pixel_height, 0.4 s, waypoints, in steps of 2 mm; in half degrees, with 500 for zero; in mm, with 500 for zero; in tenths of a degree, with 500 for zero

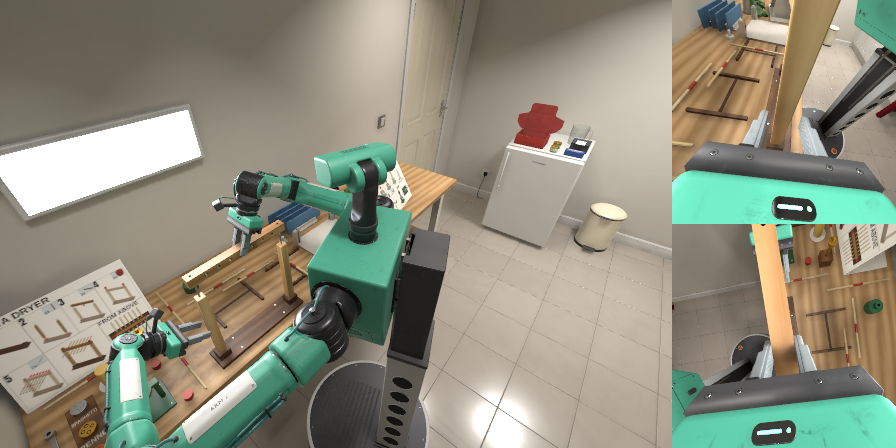R -314 622 730, -28 91 -31, -76 0 66, 30. L -439 829 585, 58 49 65, 75 0 -66, 46. Base. Camera 1865, -1 59 81, 100 2 0

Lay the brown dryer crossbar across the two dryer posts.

R240250616500500500470 L201329518500500500500 B500500500
